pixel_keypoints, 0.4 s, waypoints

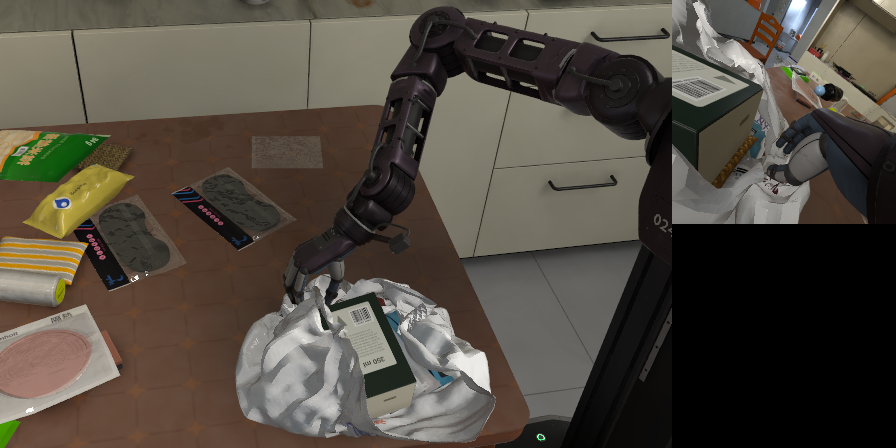R -33 115 1214, -12 87 48, -93 8 -37, 24, tips 12 19 105, 18 56 105, 3 56 106, -11 56 102, -23 58 92. Base. Camera 1720, 6 -75 -65

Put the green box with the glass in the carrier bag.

R486453468489562469464566470t500504500i500500500r500500500l500500500 B500500500
